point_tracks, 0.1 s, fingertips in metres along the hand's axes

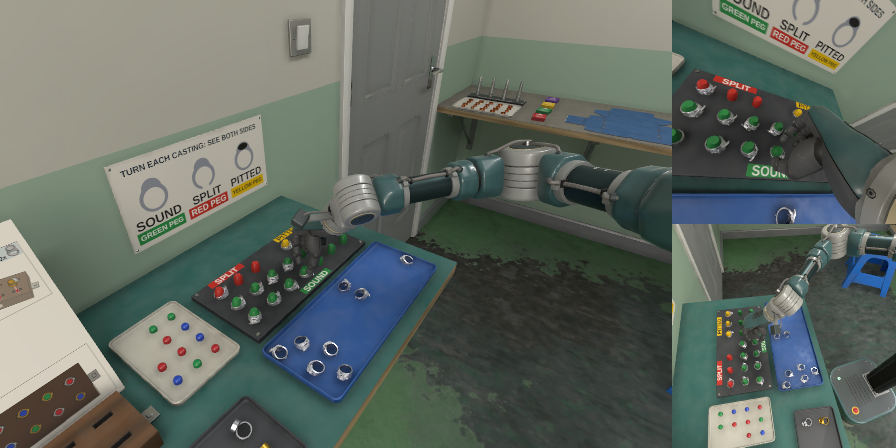R -67 84 792, -15 87 47, -60 -46 66, 14, tips 15 26 125, 15 67 126, 6 43 72, -9 40 64, -21 40 58. Base. Camera 550, 1 -84 -55
0: (310.0, 212.8, 0.736)
1: (308.0, 266.8, 0.781)
2: (299.3, 258.4, 0.803)
3 thumb: (0.015, 0.026, 0.125)
4 index: (0.015, 0.067, 0.126)
5 middle: (0.006, 0.043, 0.072)
6 ring: (-0.009, 0.040, 0.064)
7 little: (-0.021, 0.040, 0.058)
base: (0.000, 0.000, 0.000)

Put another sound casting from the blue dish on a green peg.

0: (310.6, 208.8, 0.719)
1: (310.6, 264.6, 0.764)
2: (299.1, 255.6, 0.787)
3 thumb: (0.015, 0.023, 0.125)
4 index: (0.015, 0.070, 0.126)
5 middle: (0.006, 0.043, 0.073)
6 ring: (-0.010, 0.041, 0.064)
7 little: (-0.021, 0.039, 0.058)
